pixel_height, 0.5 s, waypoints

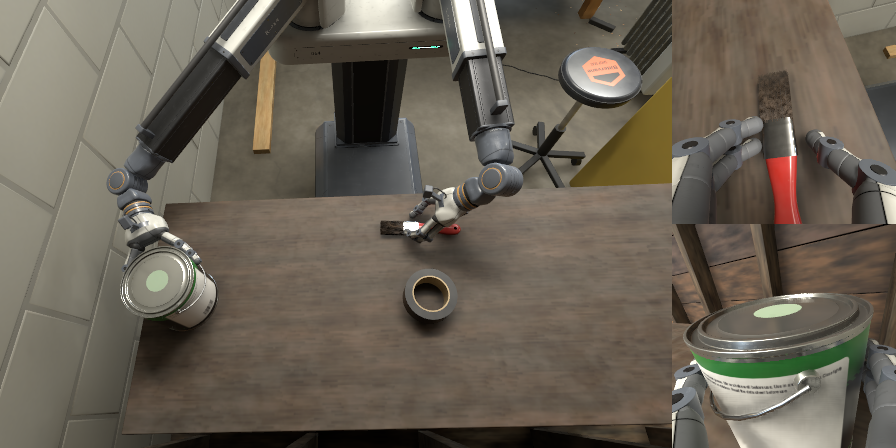R -410 774 245, 46 13 -88, -89 8 -46, 126, tips 0 -77 144, 12 76 145, -12 77 145. L 153 862 399, -60 80 -1, 19 15 97, 40, tips 0 29 146, 12 -28 146, -12 -29 147. Camera 885, -4 91 42, 100 5 0

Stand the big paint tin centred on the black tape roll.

R170275111500500500496t500534508i500474507m500472508 L419217066499498503553t500529500i500470501m500471500
